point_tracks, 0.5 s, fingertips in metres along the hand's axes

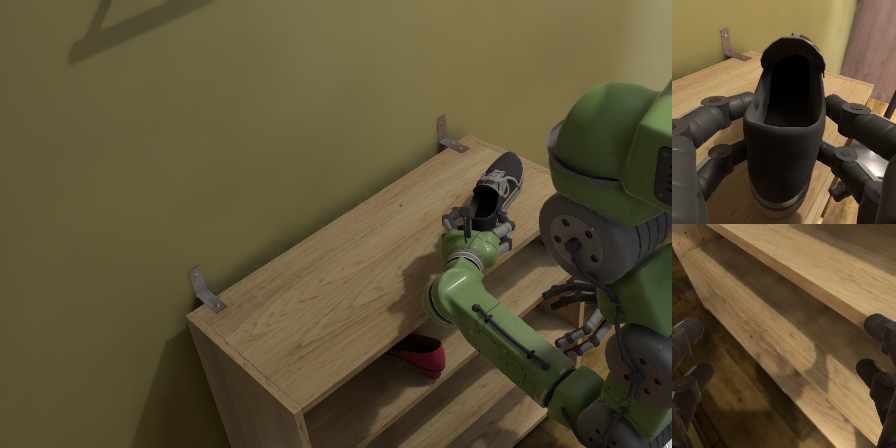R 435 193 1606, -81 45 38, 2 -62 78, 112, tips 18 -64 146, 18 64 147, -18 64 147, -18 -64 147. L 255 -6 1450, 31 -46 83, 95 7 -31, 42, tips 18 33 145, 18 -25 145, -18 -27 145, -18 26 145. Camera 1620, -14 -78 -61
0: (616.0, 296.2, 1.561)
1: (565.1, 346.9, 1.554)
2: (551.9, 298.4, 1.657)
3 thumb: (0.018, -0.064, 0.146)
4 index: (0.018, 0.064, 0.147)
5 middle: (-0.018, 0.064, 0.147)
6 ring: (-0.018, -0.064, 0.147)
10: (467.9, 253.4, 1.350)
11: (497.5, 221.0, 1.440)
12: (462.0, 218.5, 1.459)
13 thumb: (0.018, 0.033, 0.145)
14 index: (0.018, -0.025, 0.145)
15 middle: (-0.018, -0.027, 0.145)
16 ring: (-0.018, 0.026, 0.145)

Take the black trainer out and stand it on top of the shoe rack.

0: (616.2, 296.2, 1.560)
1: (565.2, 346.9, 1.554)
2: (552.0, 298.4, 1.657)
10: (505.6, 279.7, 1.315)
11: (503.1, 235.5, 1.414)
12: (475.5, 238.7, 1.415)
13 thumb: (0.018, 0.010, 0.138)
14 index: (0.016, 0.008, 0.130)
15 middle: (-0.020, 0.003, 0.134)
16 ring: (-0.020, -0.006, 0.132)
